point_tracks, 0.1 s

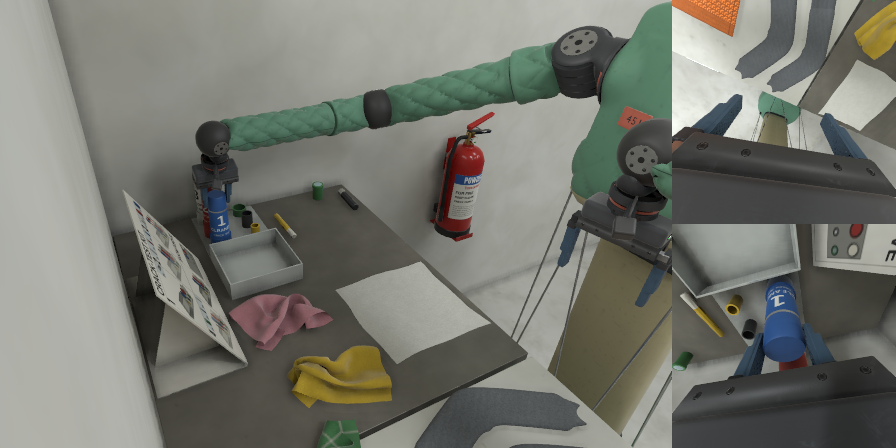R -330 -67 1313, -15 68 72, -88 23 -40, 51. L 410 82 733, -3 84 54, -65 -43 62, 110. Base. Camera 838, 3 -84 -55
0: (214.2, 165.6, 1.227)
1: (228.1, 196.2, 1.328)
2: (202.7, 201.6, 1.299)
10: (629.9, 209.4, 0.668)
11: (561.1, 255.9, 0.774)
12: (645.7, 298.2, 0.693)
base: (0.000, 0.000, 0.000)

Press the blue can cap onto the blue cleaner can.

0: (214.3, 165.8, 1.228)
1: (227.1, 196.6, 1.327)
2: (203.9, 201.6, 1.300)
10: (629.8, 209.4, 0.668)
11: (560.9, 255.9, 0.774)
12: (645.5, 298.2, 0.693)
